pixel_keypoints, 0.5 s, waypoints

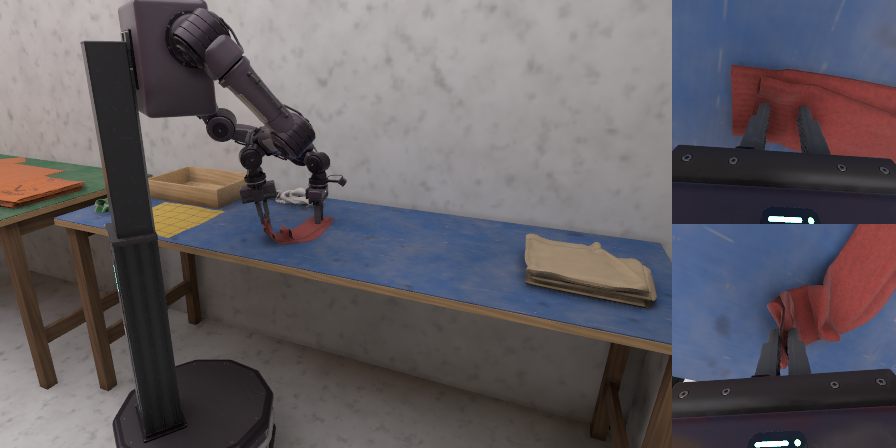R -231 -15 1496, 17 92 36, 98 -20 6, 7. L -62 -19 1667, 0 94 35, -21 34 -92, 30. Base. Camera 576, 0 -94 -35

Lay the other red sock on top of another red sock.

R404453503417503504427497502 L482445501479496497484488503 B500500500
